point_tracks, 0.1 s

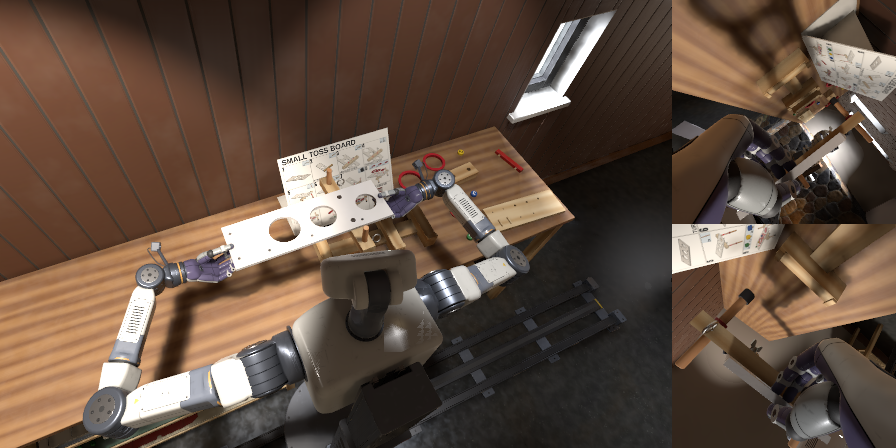R 132 -77 1317, -76 0 -66, -51 63 59, 8, tips 16 34 124, 22 58 125, 4 58 125, -12 53 121, -28 54 109. L -287 69 1193, 84 -53 -13, -35 -35 -87, 7, tips 15 -35 124, 21 -57 126, 4 -57 125, -12 -53 121, -28 -53 110. Base. Camera 1362, 6 -54 -84
0: (403.7, 199.4, 1.396)
1: (380.8, 194.8, 1.309)
2: (375.5, 200.9, 1.326)
3: (0.016, 0.034, 0.124)
4: (0.022, 0.058, 0.125)
5: (0.004, 0.058, 0.125)
6: (-0.012, 0.053, 0.121)
7: (-0.028, 0.054, 0.109)
10: (196.8, 270.1, 1.208)
11: (228.5, 246.4, 1.181)
12: (234.0, 249.3, 1.204)
13: (0.015, -0.035, 0.124)
14: (0.021, -0.057, 0.126)
15: (0.004, -0.057, 0.125)
16: (-0.012, -0.053, 0.121)
17: (-0.028, -0.053, 0.110)
base: (0.000, 0.000, 0.000)

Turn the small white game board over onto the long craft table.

0: (403.4, 199.6, 1.395)
1: (380.0, 195.6, 1.310)
2: (376.2, 199.9, 1.322)
3: (0.017, 0.059, 0.115)
4: (0.021, 0.047, 0.121)
5: (0.005, 0.049, 0.121)
6: (-0.012, 0.051, 0.120)
10: (197.4, 269.9, 1.209)
11: (229.6, 246.6, 1.183)
12: (233.7, 248.7, 1.200)
13: (0.015, -0.059, 0.115)
14: (0.020, -0.042, 0.120)
15: (0.005, -0.054, 0.124)
16: (-0.011, -0.050, 0.119)
17: (-0.028, -0.054, 0.110)
base: (0.000, 0.009, 0.000)
